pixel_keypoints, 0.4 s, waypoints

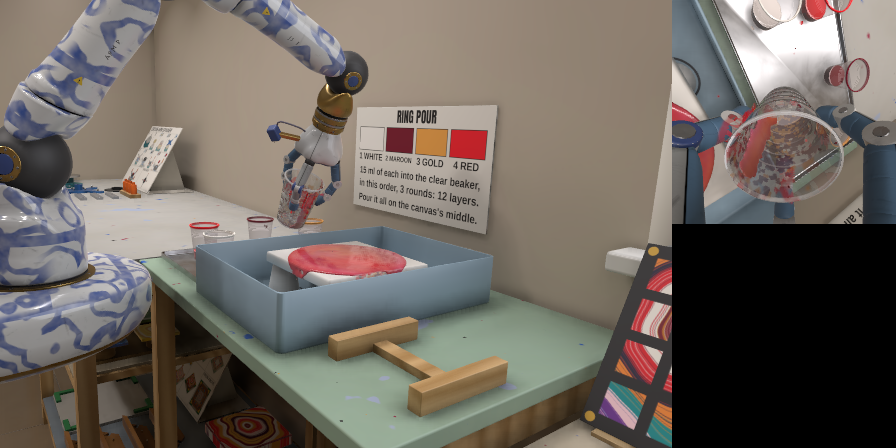R -66 -55 1009, -34 80 50, 27 -42 87, 60, tips 0 -40 147, 35 20 146, -28 17 146. Base. Camera 290, 4 -98 -18

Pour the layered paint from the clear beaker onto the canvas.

R461365575448458554456447544t500515497i482490495m515491495 B500500500
